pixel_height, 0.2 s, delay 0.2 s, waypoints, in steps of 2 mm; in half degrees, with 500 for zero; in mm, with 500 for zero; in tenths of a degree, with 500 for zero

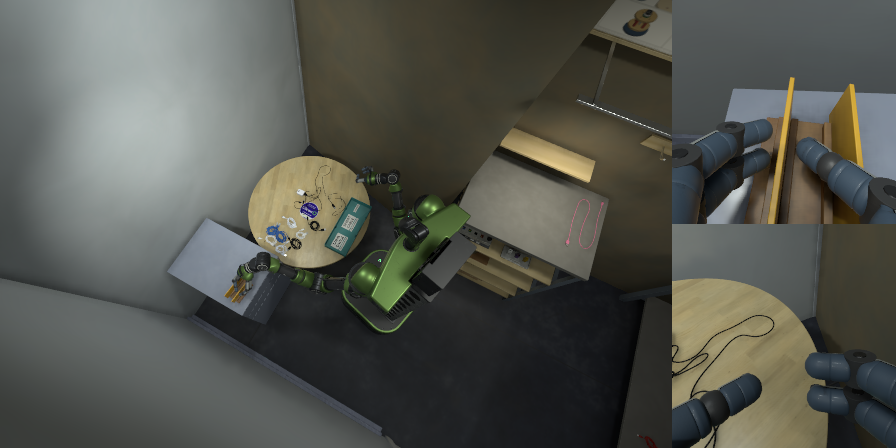R 165 1769 1018, -56 53 63, 75 0 66, 27, tips 0 -23 130, 12 21 130, -12 21 130. L -486 1740 292, -36 61 -71, -87 6 49, 17, tips 0 17 145, 12 -16 147, -12 -16 147. Base. Camera 1984, 1 93 36, 100 -1 0

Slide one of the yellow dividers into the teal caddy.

R359172108500500500501t500500500i500500500m500500500 L239290122500500500490t500495500i500505500m500505500 B500500500
